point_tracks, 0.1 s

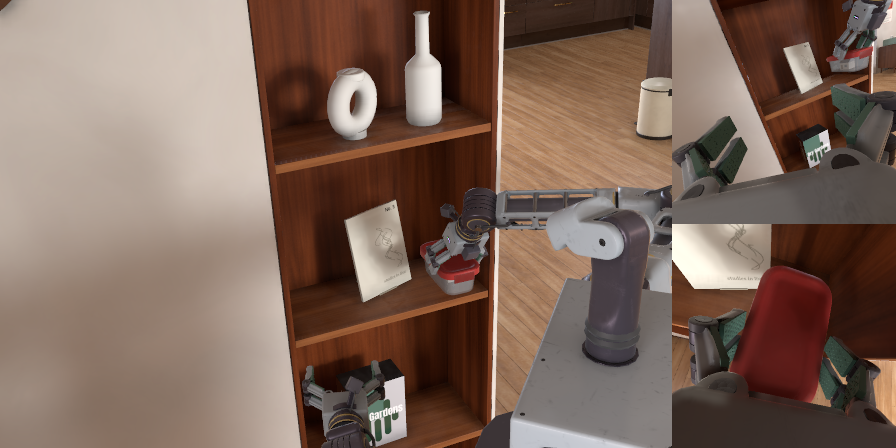R 275 84 1830, -12 49 86, 95 -19 24, 97. L 14 290 1501, -3 -44 90, 100 -8 -1, 111. Camera 1024, -7 -89 -44
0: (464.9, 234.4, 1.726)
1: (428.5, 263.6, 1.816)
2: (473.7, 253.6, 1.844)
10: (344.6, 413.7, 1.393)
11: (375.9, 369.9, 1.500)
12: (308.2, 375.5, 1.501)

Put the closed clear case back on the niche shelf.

0: (461.4, 231.9, 1.776)
1: (428.1, 260.2, 1.866)
2: (467.5, 251.1, 1.893)
10: (344.5, 413.6, 1.394)
11: (375.8, 369.9, 1.501)
12: (308.2, 375.5, 1.502)
